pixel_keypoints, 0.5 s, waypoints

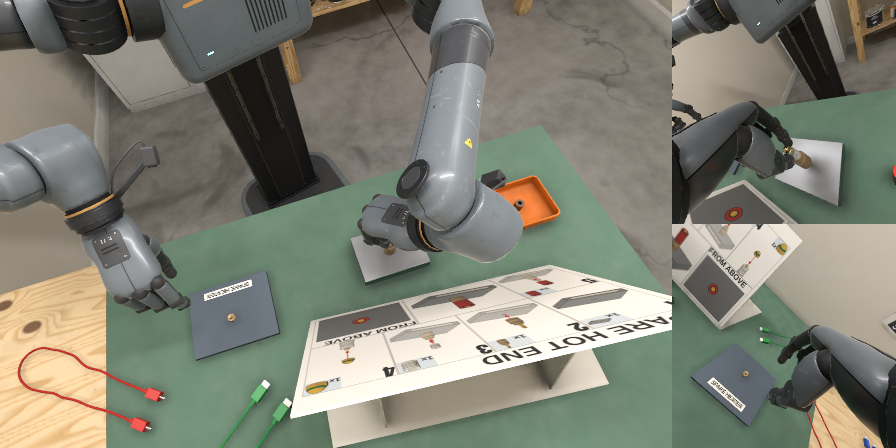R -240 94 560, 13 49 86, 42 76 -50, 24, tips 17 18 123, 26 74 125, 6 44 75, -13 41 67. L 86 19 619, 7 42 91, 85 46 -28, 2, tips 16 -34 123, 25 -60 125, 6 -45 64, -14 -43 56. Base. Camera 653, -11 -45 -88

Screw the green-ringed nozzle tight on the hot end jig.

R288541501334573502340614498t500500500i500500500m500500500r500500500 L558459502562514504544517495t501507500i500495500m500502507r500503507 B500500500
